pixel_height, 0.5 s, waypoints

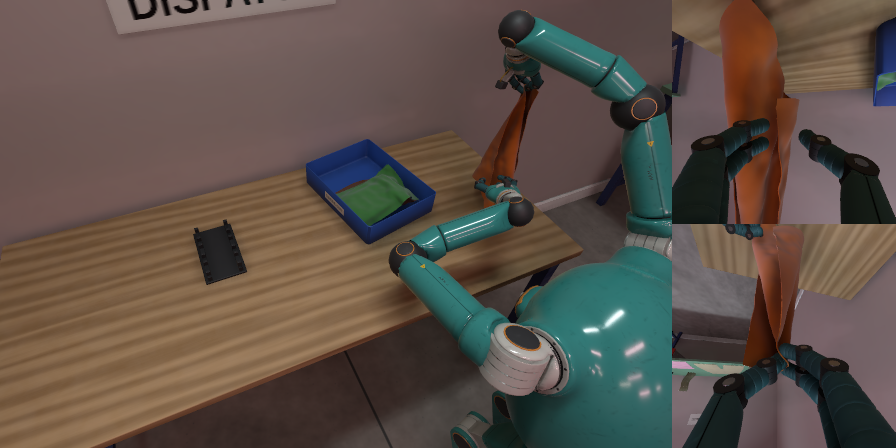R 503 524 1008, 49 77 41, -65 0 76, 0, tips 0 -5 145, 12 3 147, -12 2 147. L 473 795 940, 7 37 93, -100 0 7, 32, tips 0 25 146, 12 -24 147, -12 -24 147. Base. Camera 977, 1 72 69, 100 -1 0

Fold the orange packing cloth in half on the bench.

Rt500513494i500489495m500489495 L489177172500500500499t500500500i500500500m500500500 B500500500
